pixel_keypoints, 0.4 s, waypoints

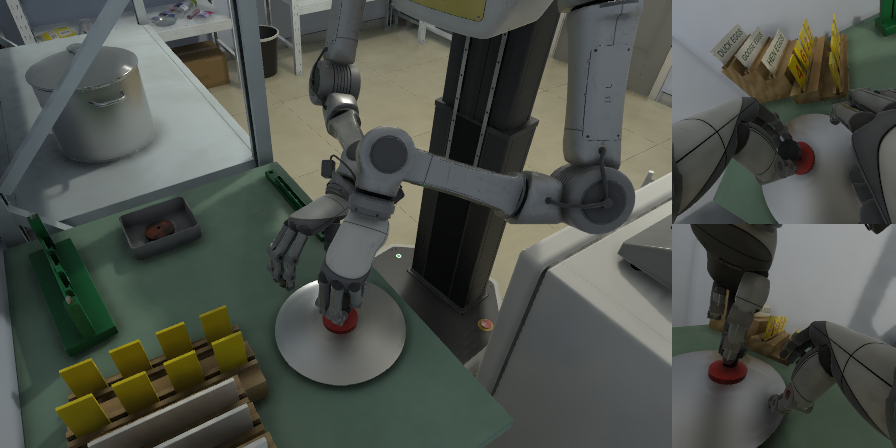R -48 91 783, -17 98 11, -73 -4 -69, 62, tips 12 12 134, 25 90 136, 6 89 135, -11 90 131. L 8 119 719, 1 75 66, 42 -60 68, 28, tips 15 -26 134, 26 -72 135, 6 -69 135, -11 -47 60. Base. Camera 1476, 0 -75 -66

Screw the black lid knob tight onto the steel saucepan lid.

R483478508490581510451584506t500500500r500500500 L504531502514611485494620520t500472491i498516495m500511496r500500500 B500500500
